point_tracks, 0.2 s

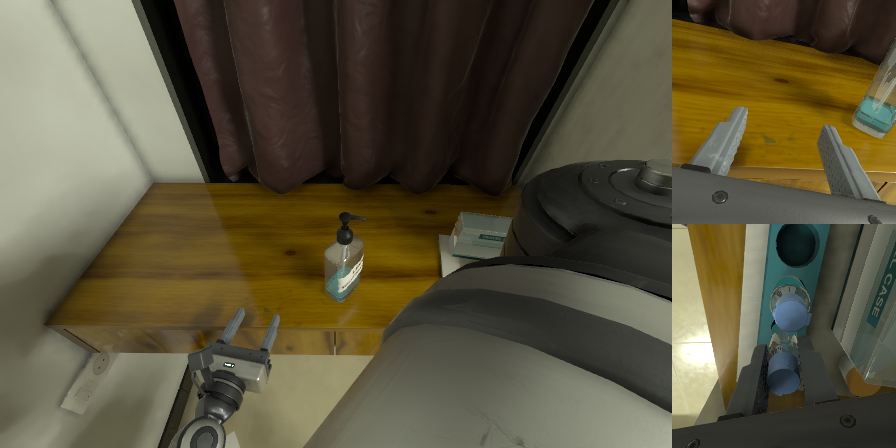R 444 83 595, 0 71 71, -20 -69 69, 24. L -154 186 555, 17 -57 81, 98 12 -12, 62. Base. Head -48 45. Camera 1336, 0 -71 -71
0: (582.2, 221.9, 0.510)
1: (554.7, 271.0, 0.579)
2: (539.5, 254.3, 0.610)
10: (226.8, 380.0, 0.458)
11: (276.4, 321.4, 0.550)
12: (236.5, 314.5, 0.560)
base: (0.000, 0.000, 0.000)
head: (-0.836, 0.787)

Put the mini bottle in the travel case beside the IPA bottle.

0: (579.1, 225.4, 0.516)
1: (551.2, 272.3, 0.588)
2: (538.4, 258.0, 0.614)
10: (227.0, 380.0, 0.458)
11: (276.5, 321.5, 0.550)
12: (236.6, 314.5, 0.560)
